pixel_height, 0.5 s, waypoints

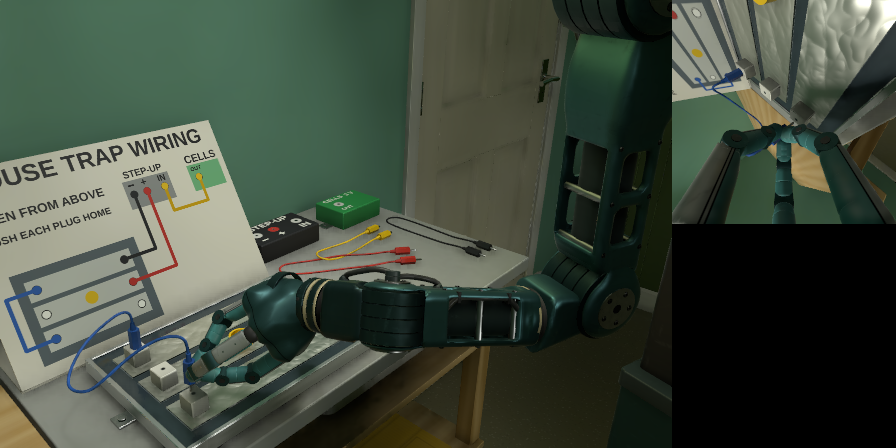R -155 430 566, -81 59 -3, 33 42 -85, 2, tips 0 -10 152, 3 2 150, -12 7 152. Camera 510, 0 40 92, 100 0 0

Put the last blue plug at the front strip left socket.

R202373074502500501498t500505498i499500500m503498498
